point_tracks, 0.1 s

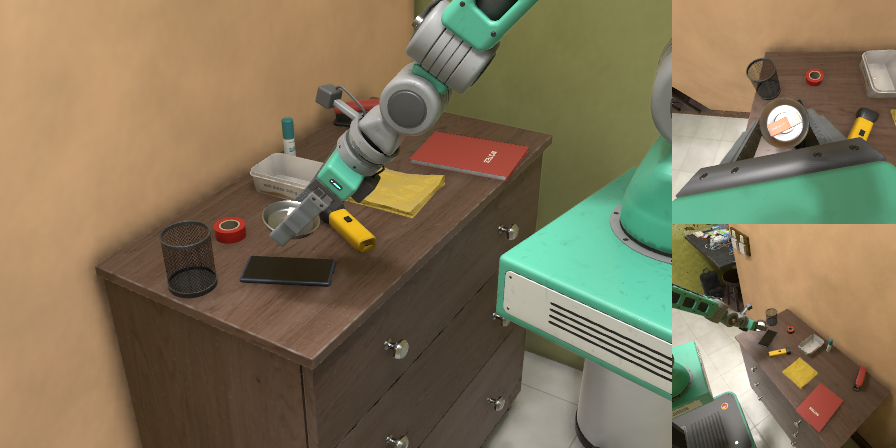R -58 -9 1122, -59 54 61, 32 -54 78, 77. Camera 1396, -4 -86 -51
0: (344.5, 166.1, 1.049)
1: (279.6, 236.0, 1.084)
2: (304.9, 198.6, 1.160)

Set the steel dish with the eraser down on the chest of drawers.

0: (340.8, 195.0, 1.027)
1: (284.1, 272.1, 1.060)
2: (304.5, 237.0, 1.131)
